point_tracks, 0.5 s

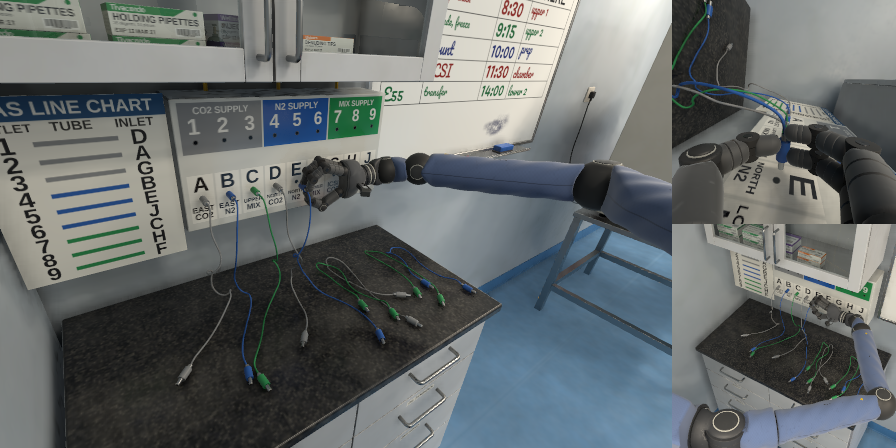R -81 -89 886, -86 26 -44, 7 -80 -60, 5, tips 0 -15 159, 15 10 161, -15 14 160. Base. Camera 644, 7 -88 -47
0: (343.2, 178.9, 0.939)
1: (303.7, 192.4, 0.894)
2: (303.8, 184.2, 0.879)
3: (0.000, -0.015, 0.159)
4: (0.015, 0.010, 0.161)
5: (-0.015, 0.014, 0.160)
base: (0.000, 0.000, 0.000)

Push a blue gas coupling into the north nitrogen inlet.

0: (342.3, 176.8, 0.951)
1: (303.3, 189.7, 0.904)
2: (303.1, 182.9, 0.893)
3: (0.000, -0.001, 0.150)
4: (0.015, -0.002, 0.154)
5: (-0.015, 0.002, 0.154)
